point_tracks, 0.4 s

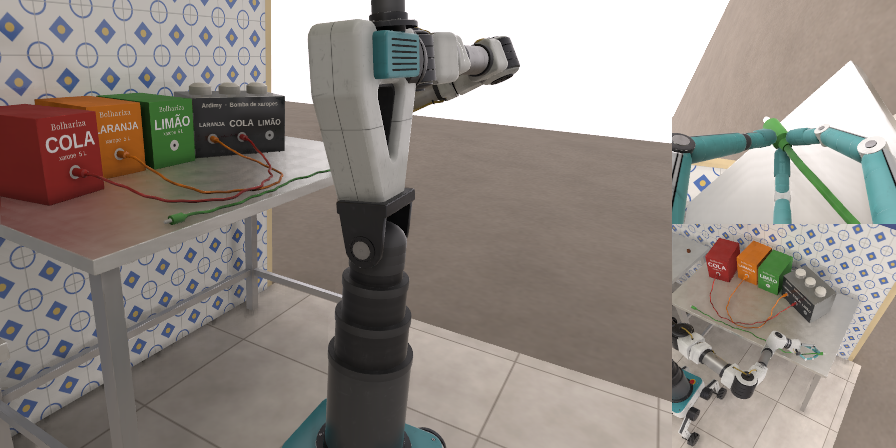R 104 -318 1740, 4 15 99, -10 98 -15, 10, tips 0 -15 197, 10 4 199, -9 3 199. Base. Camera 1178, 4 -94 -33
0: (365.7, 118.1, 1.622)
1: (365.6, 126.4, 1.742)
2: (364.7, 134.8, 1.738)
3: (0.000, -0.015, 0.197)
4: (0.010, 0.004, 0.199)
5: (-0.009, 0.003, 0.199)
base: (0.000, 0.000, 0.000)

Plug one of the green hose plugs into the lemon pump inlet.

0: (370.0, 117.0, 1.615)
1: (358.6, 124.3, 1.731)
2: (359.0, 130.0, 1.730)
3: (0.000, -0.009, 0.196)
4: (-0.002, -0.002, 0.194)
5: (0.003, -0.002, 0.194)
base: (0.000, 0.000, -0.001)
